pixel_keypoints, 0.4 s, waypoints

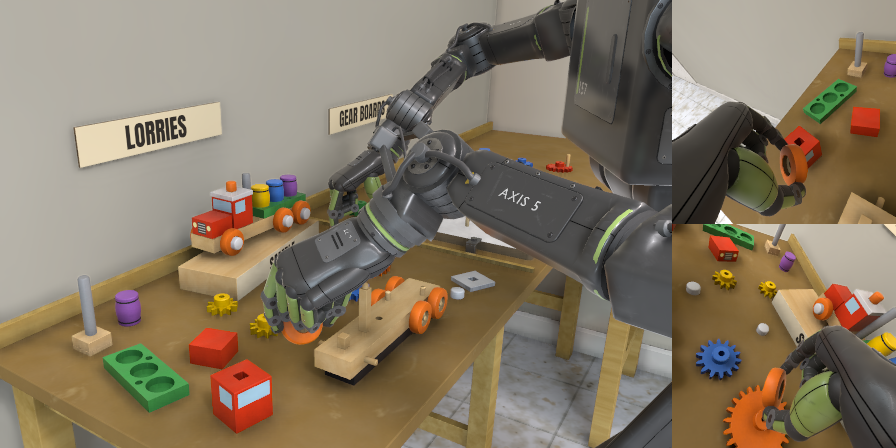R 30 11 1067, 0 98 19, -96 6 -29, 26, tips 15 19 124, 15 74 125, 6 45 63, -11 42 56, -22 42 51. L -36 101 670, -18 77 62, 94 -6 34, 26, tips 15 -19 124, 15 -73 126, 6 -45 63, -10 -42 56, -22 -42 51. Base. Camera 1244, 1 -94 -34

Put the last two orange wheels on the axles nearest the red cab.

R478440399501554379485560373t500512498i501489498m500499500r500500500l500500500 L590578494545664508523675504t500488498i502513498m500501500r500501501l500500500 B500500500
